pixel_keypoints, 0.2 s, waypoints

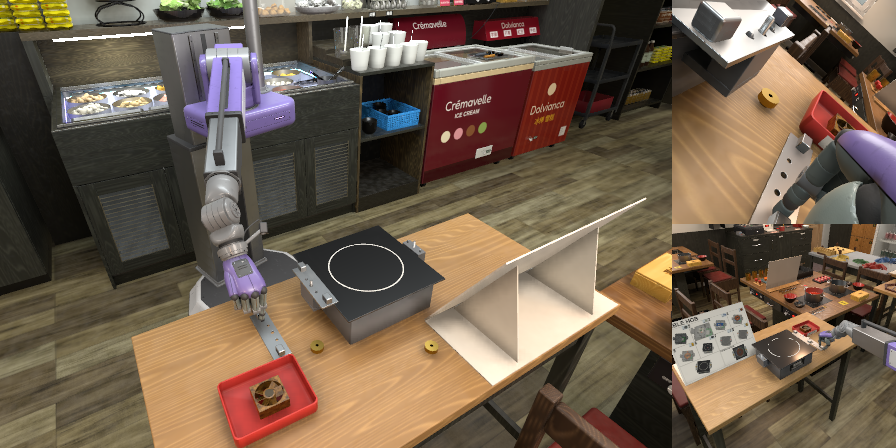R -172 196 900, 5 88 48, 51 39 -77, 0, tips 15 34 121, 16 63 122, 7 32 75, -8 28 68, -17 30 59. Base. Camera 668, 0 -84 -54

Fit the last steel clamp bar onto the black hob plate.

R413553489420618490423625490t502519493i502483495m500499497r500500497l500501499 B500500500
